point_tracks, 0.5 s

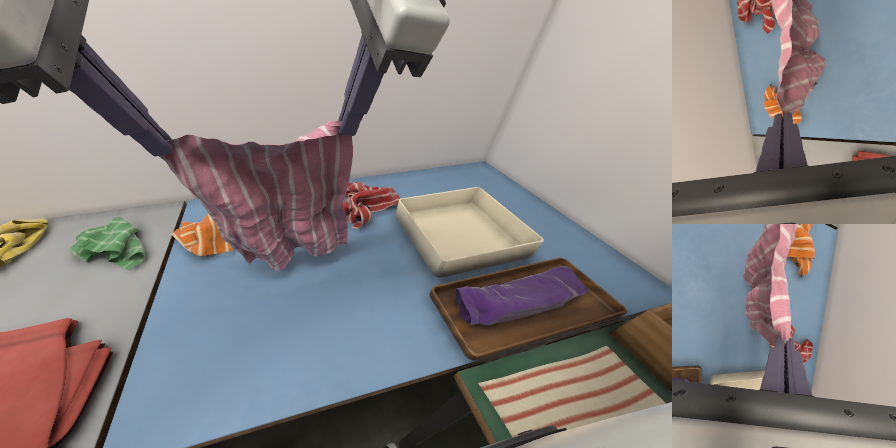R 18 -145 350, -24 42 88, -19 -91 38, 2. L -226 -104 306, 3 37 93, 24 90 -37, 2. Base. Head -15 42. Camera 439, 0 -74 -67
0: (381.0, 29.9, 0.245)
1: (348.9, 128.4, 0.346)
2: (345.7, 117.0, 0.355)
10: (49.1, 38.6, 0.195)
11: (155.9, 147.5, 0.303)
12: (156.3, 134.2, 0.310)
base: (0.000, 0.000, 0.000)
head: (-0.263, 0.732)

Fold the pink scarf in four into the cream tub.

0: (399.8, 21.4, 0.214)
1: (361.4, 137.5, 0.310)
2: (357.6, 126.9, 0.320)
10: (3.4, 27.7, 0.164)
11: (138.5, 160.8, 0.265)
12: (140.7, 147.7, 0.275)
head: (-0.264, 0.732)
